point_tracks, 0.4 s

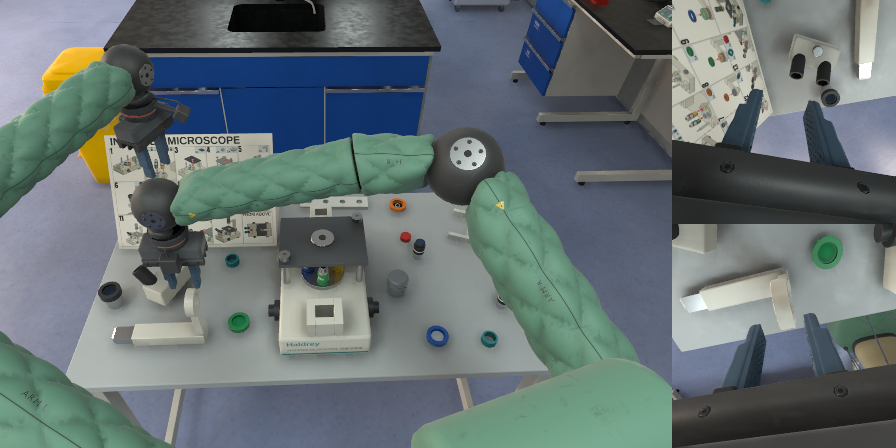R -301 114 934, -2 71 70, 100 -2 5, 37. L -372 -123 973, -2 71 71, -36 65 -67, 39. Camera 950, 2 -71 -71
0: (170.1, 239.1, 0.849)
1: (169.5, 280.8, 0.933)
2: (198.4, 280.1, 0.935)
10: (140.3, 113.5, 0.889)
11: (147.0, 172.3, 0.954)
12: (164.7, 156.0, 0.993)

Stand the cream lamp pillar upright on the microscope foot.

0: (171.4, 241.7, 0.855)
1: (170.5, 283.0, 0.938)
2: (199.3, 282.2, 0.941)
10: (140.5, 113.4, 0.889)
11: (147.3, 172.1, 0.954)
12: (165.0, 155.9, 0.993)
